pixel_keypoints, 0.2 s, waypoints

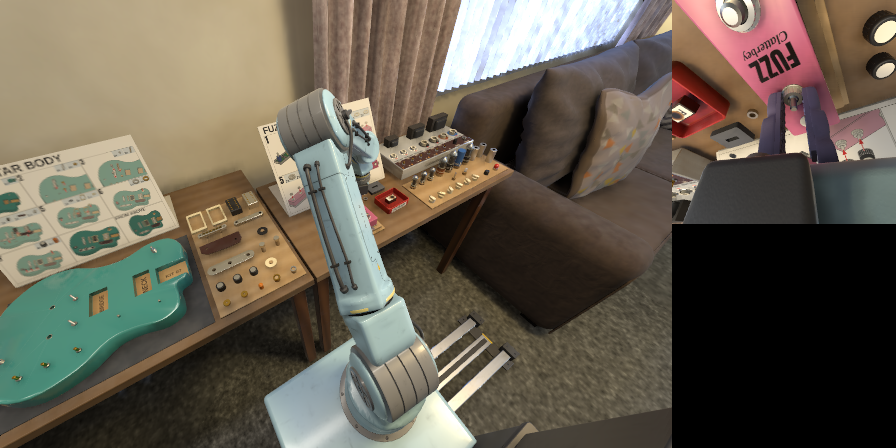R 68 -77 866, -1 69 73, -95 21 -21, 15. Camera 1447, 0 -68 -73

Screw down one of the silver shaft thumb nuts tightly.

R522419499522463496516464502
